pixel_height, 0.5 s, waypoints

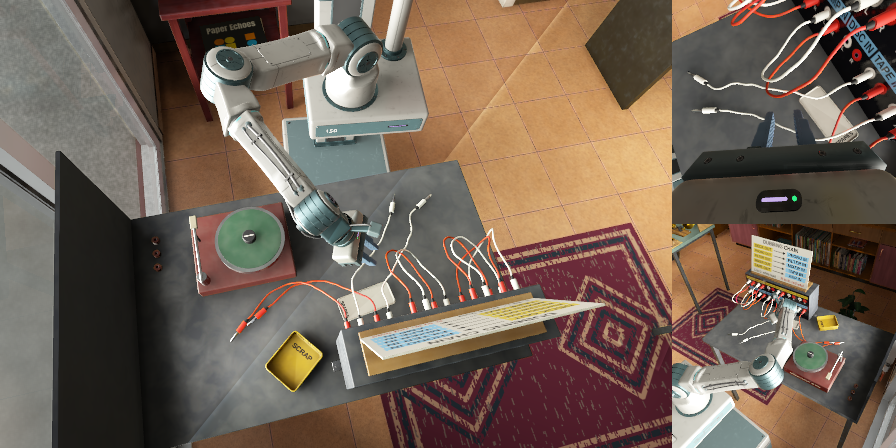R 129 927 304, 57 81 -10, -16 -1 -99, 27. Camera 1020, 5 93 38, 100 -5 0

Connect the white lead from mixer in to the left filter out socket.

R379225086500434501500
